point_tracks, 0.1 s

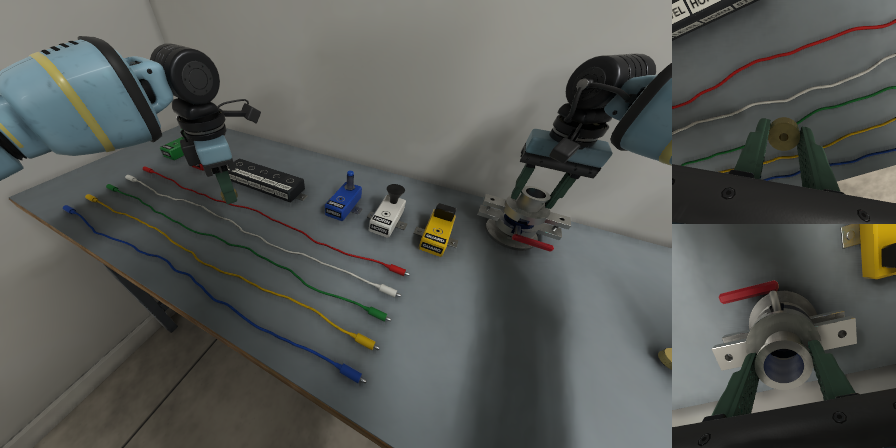R 395 -55 524, 0 73 69, -87 -34 36, 50. L -214 -64 519, 1 72 69, 46 61 -65, 29. Base. Camera 423, 0 -73 -69
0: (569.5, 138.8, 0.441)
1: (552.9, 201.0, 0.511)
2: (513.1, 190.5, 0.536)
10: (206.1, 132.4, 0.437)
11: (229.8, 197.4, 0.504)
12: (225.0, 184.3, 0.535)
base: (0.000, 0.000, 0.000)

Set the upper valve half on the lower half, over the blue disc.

0: (566.4, 143.1, 0.447)
1: (547.7, 203.4, 0.518)
2: (513.9, 194.3, 0.540)
10: (205.7, 132.3, 0.436)
11: (229.0, 195.7, 0.506)
12: (225.2, 185.6, 0.531)
